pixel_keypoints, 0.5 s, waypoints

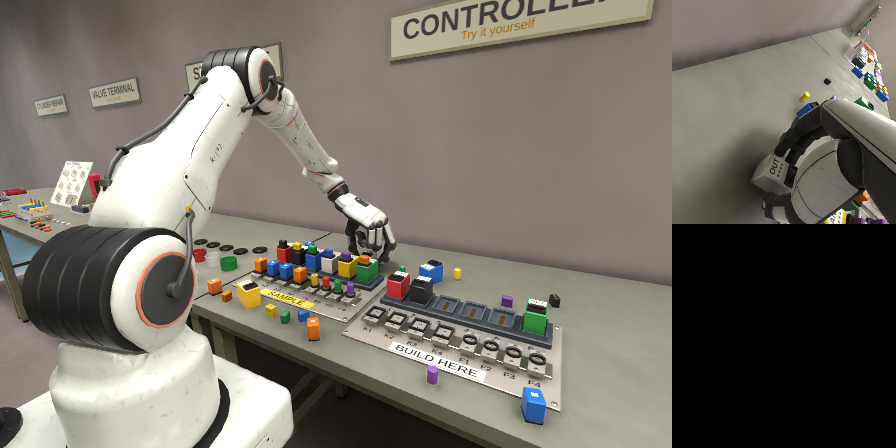R 97 94 968, 4 96 27, 93 7 -37, 52, tips 22 29 176, 34 103 178, 9 101 178, -14 57 94, -30 55 85. Base. Camera 1150, -4 -96 -28

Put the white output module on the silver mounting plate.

R531488501523545498541549504t499508500i500492500m500490500r500500499l500500500 B500500500
